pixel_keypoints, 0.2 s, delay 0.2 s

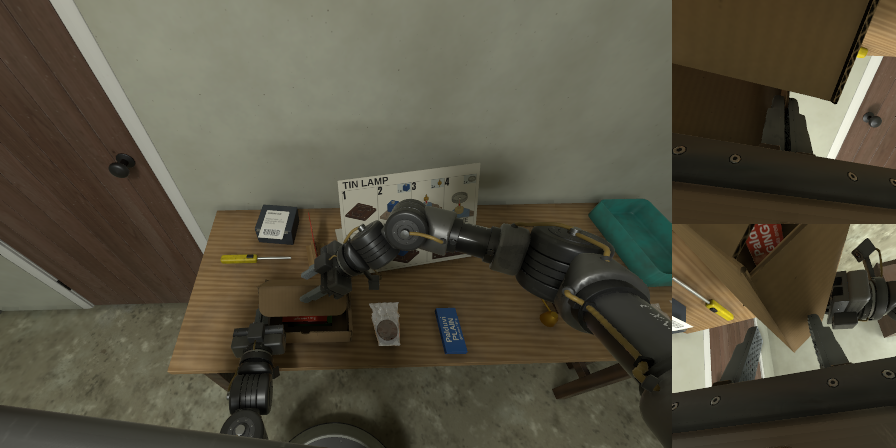R -67 144 686, -69 50 53, 3 75 -66, 50. L -178 203 744, -7 -63 77, -100 7 -3, 2. Base. Head 6 50. Camera 810, 0 -64 -77

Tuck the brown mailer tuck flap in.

R506564511472574511471611526 L422688500422620499434618499 B500500500 E499500
